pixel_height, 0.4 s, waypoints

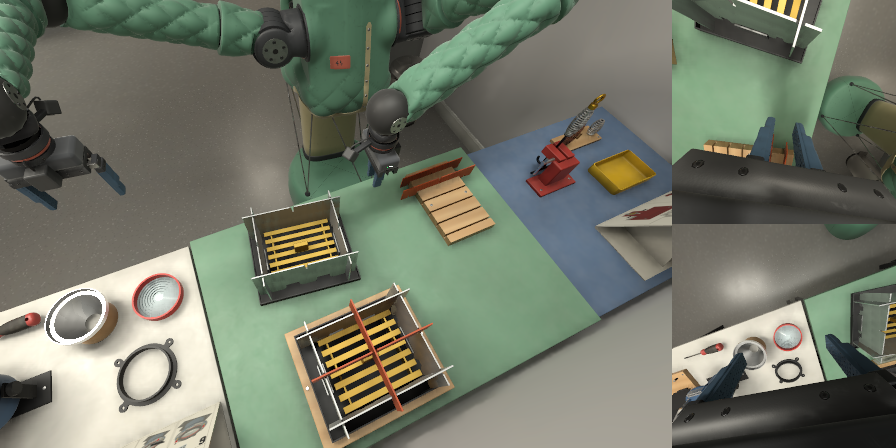R -458 511 341, 0 100 0, 96 0 29, 110. L 112 659 505, 0 100 -1, -33 1 95, 26. Camera 810, 2 87 49, 100 -2 0

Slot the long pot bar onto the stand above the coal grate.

R084194299500500500500 L430163136501494500500
